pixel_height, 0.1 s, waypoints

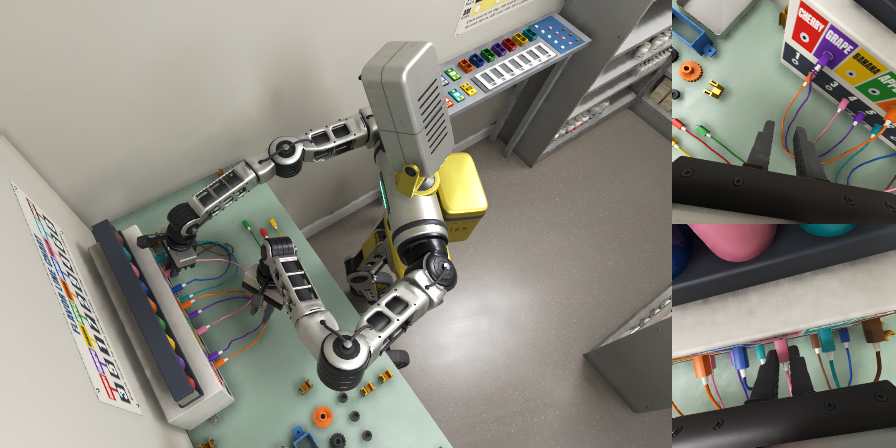R -379 1129 471, -34 91 -23, -56 0 83, 14. L -131 1078 339, -24 89 -39, -86 0 52, 25. Base. Camera 1277, 4 88 48, 100 -5 0

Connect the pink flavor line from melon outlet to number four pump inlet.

R170269148501500501486 L259313198500500500500 B500500500
